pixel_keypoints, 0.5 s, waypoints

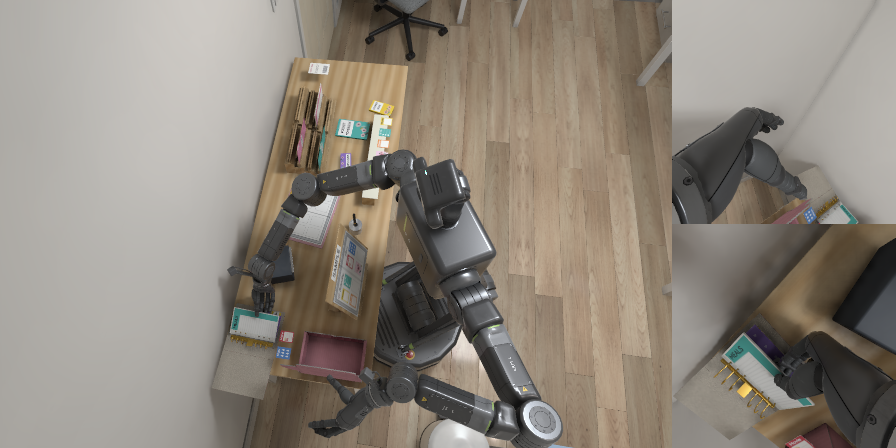R -284 321 1691, -8 99 12, -4 -13 99, 0, tips 16 39 124, 20 54 125, 5 52 126, -13 49 122, -28 49 109. L -34 444 1164, -72 -2 69, 35 -88 34, 96, tips 15 12 123, 21 -106 124, 4 -106 125, -13 -107 122, -28 -104 102. Base. Camera 1705, -6 -40 -91

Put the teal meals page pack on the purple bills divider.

R423582500421633495422628505t499491500i500510500m500512500r501512500l500514500 L522786500 B500500500
